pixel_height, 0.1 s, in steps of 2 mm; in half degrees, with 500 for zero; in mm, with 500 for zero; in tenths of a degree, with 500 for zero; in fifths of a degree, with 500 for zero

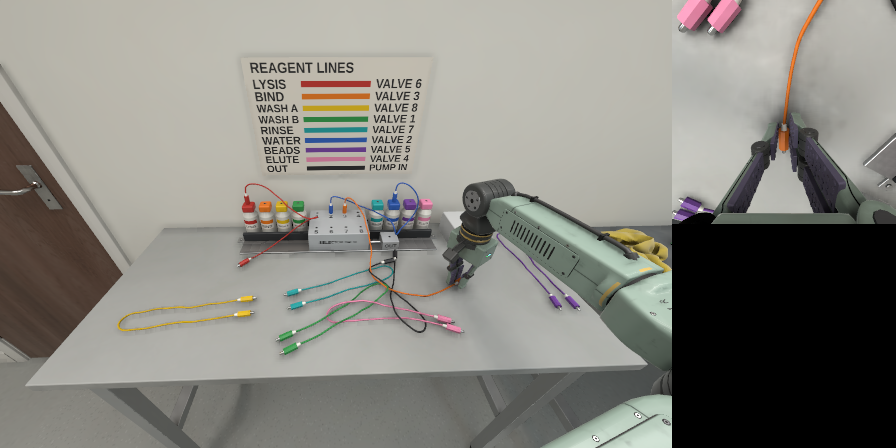R 316 491 443, 6 100 4, -52 0 85, 13. Base. Head 6 36. Camera 1364, 0 58 81, 100 0 0

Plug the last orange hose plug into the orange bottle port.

R459275443500500500487 E500501
